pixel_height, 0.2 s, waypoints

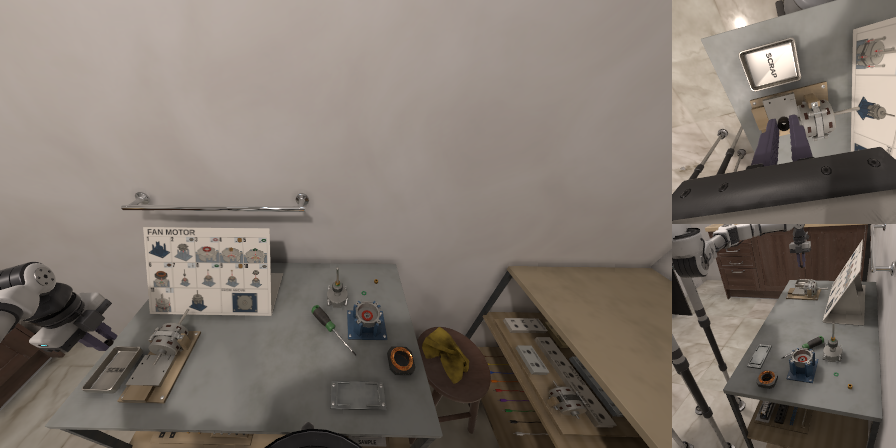R -558 547 275, 6 100 4, 2 -5 100, 15. Base. Camera 707, 0 58 81, 100 0 0

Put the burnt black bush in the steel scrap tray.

R092346144500500501494 B500500500
